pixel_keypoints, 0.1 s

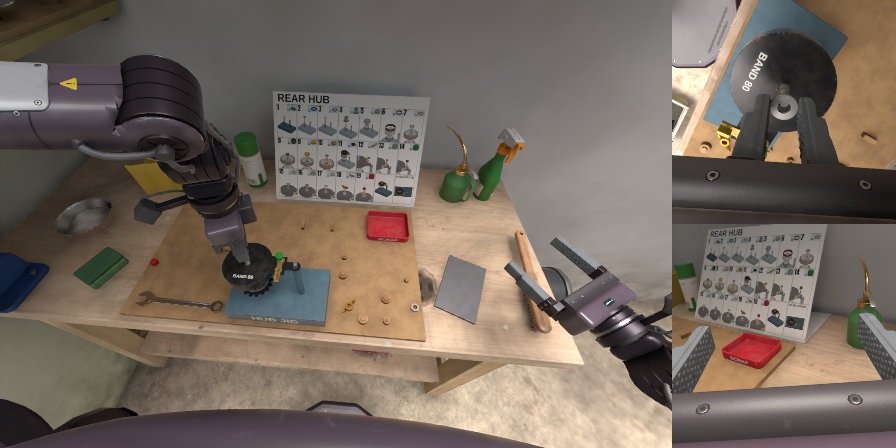R 359 58 479, -44 -70 56, 90 -34 28, 110. L -173 46 491, 0 63 77, -35 -73 59, 21. Base. Camera 623, 0 -63 -78

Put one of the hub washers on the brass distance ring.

R766636500 L384472511404527505407549513 B500500500
